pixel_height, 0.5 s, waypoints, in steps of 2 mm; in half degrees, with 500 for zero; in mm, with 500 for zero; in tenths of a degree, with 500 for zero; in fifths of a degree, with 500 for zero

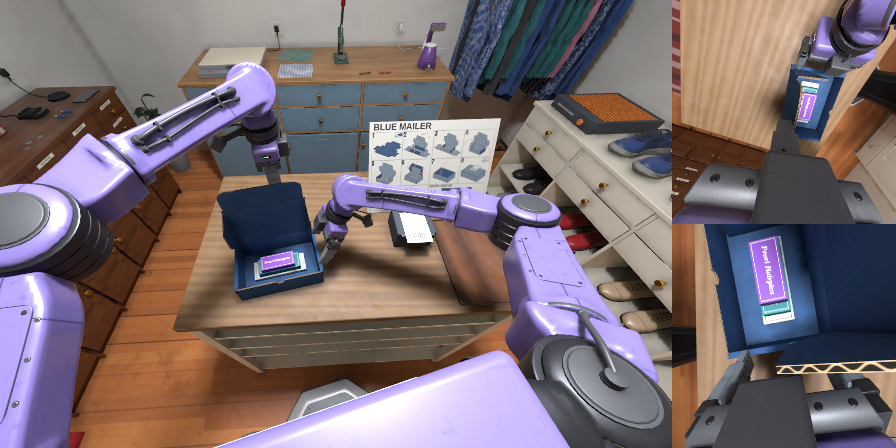R -45 598 394, -38 92 -9, -24 0 97, 93. L -147 404 446, 0 100 1, 23 1 -97, 0. Base. Head -16 52. Camera 1537, 0 79 62, 100 0 0

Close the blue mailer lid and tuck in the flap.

R320246464500500498501 L279215552521500505548 B500500500
